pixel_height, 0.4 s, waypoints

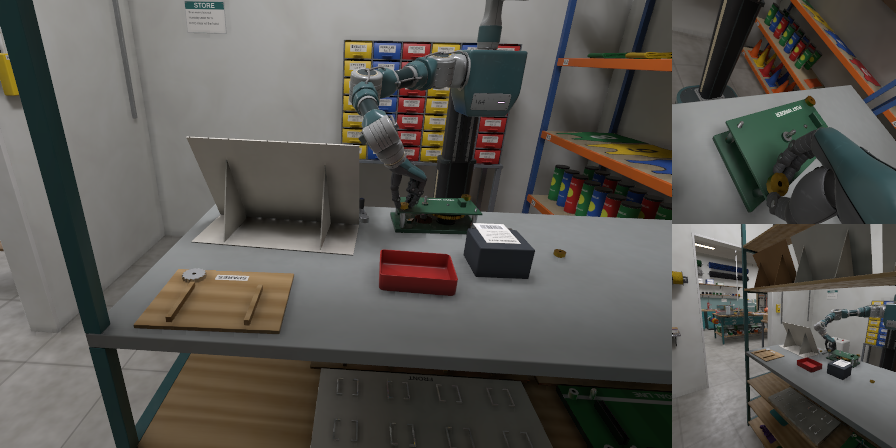R 197 370 1029, 0 100 -1, 88 1 47, 19, tips 16 28 124, 24 63 125, 7 63 125, -10 43 57, -22 42 51. Base. Camera 455, 1 39 92, 100 -2 0

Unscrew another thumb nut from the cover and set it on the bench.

R404202087501394501485t497512497i499496499m499494498r499501499l500499501 B500500500
